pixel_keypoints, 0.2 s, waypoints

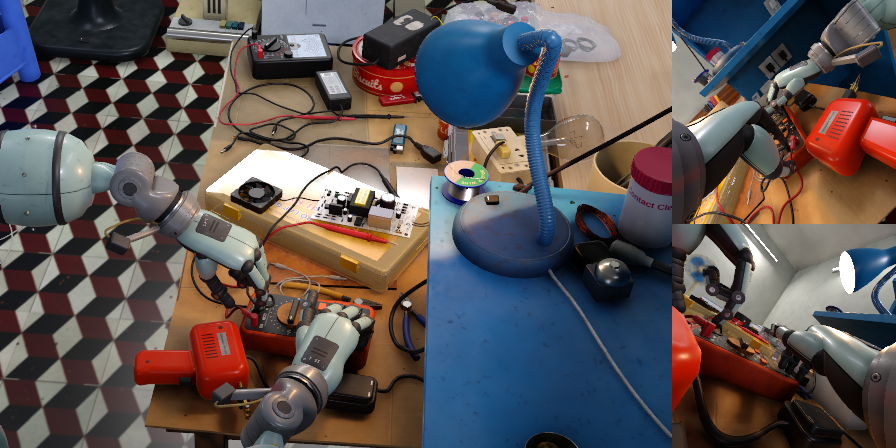R 6 155 1400, 27 15 95, 38 -92 4, 0, tips 65 91 85, 23 60 117, 6 63 123, -13 58 118. L -122 102 1420, 19 75 64, -95 -3 32, 16, tips 15 -25 124, 15 -68 126, 7 -44 75, -10 -41 66. Camera 1029, 6 -78 -62

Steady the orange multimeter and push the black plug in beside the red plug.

R479672503502692502509666502i500501500m499498500r500498500 L382523506395621504410623508t500501501i502514497m500500500r500500499
